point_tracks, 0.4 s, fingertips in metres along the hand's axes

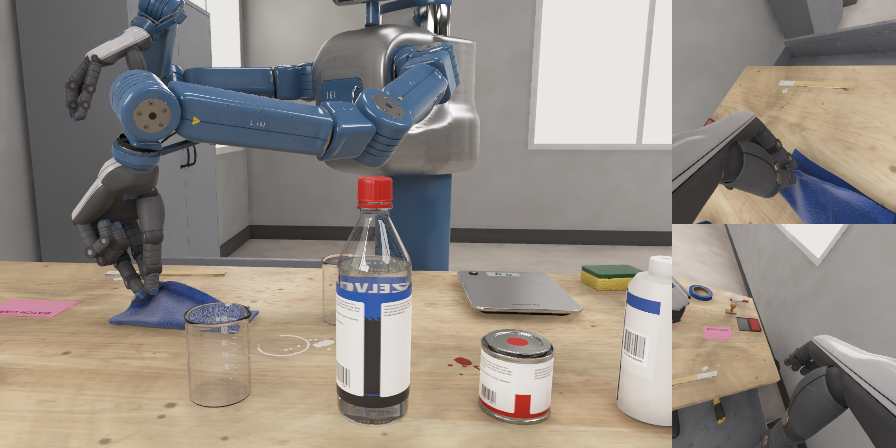R -489 -252 1232, 0 98 18, -77 12 -62, 136, tips 21 -15 175, 30 148 177, 6 149 178, -18 150 173, -40 147 146. L -297 90 856, 19 98 2, 76 -14 -63, 0, tips 22 -55 178, 34 -71 178, 13 -74 178, -14 -61 80, -31 -59 73. Camera 1199, 0 -98 -18
0: (113.1, 55.4, 1.210)
1: (151.4, 111.2, 1.281)
2: (80.3, 110.6, 1.183)
3 thumb: (0.021, -0.015, 0.175)
4 index: (0.030, 0.148, 0.177)
5 middle: (0.006, 0.149, 0.178)
6 ring: (-0.018, 0.150, 0.173)
7 little: (-0.040, 0.147, 0.146)
10: (129.1, 205.4, 0.853)
11: (148.2, 280.4, 0.849)
12: (141.3, 281.3, 0.862)
13 thumb: (0.022, -0.055, 0.178)
14 index: (0.034, -0.071, 0.178)
15 middle: (0.013, -0.074, 0.178)
16 ring: (-0.014, -0.061, 0.080)
17 little: (-0.031, -0.059, 0.073)

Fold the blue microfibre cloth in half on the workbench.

0: (113.0, 55.5, 1.210)
1: (151.2, 111.3, 1.281)
2: (80.1, 110.7, 1.183)
10: (137.4, 193.8, 0.863)
11: (156.3, 267.7, 0.854)
12: (150.1, 269.1, 0.868)
13 thumb: (0.027, -0.100, 0.156)
14 index: (0.028, -0.050, 0.169)
15 middle: (0.007, -0.055, 0.167)
16 ring: (-0.014, -0.061, 0.079)
17 little: (-0.030, -0.059, 0.073)
